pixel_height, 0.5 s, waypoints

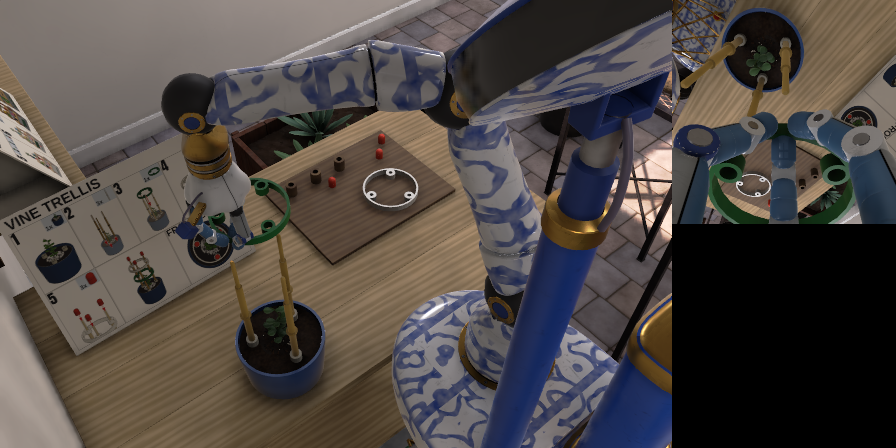R -191 731 647, 2 100 3, -67 -1 75, 6, tips 0 -14 147, 11 5 147, -5 3 145. Base. Camera 1101, -3 74 67, 100 5 0

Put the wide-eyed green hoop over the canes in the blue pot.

R223302353499507501499t500503499i490502497m517492488 B500500500
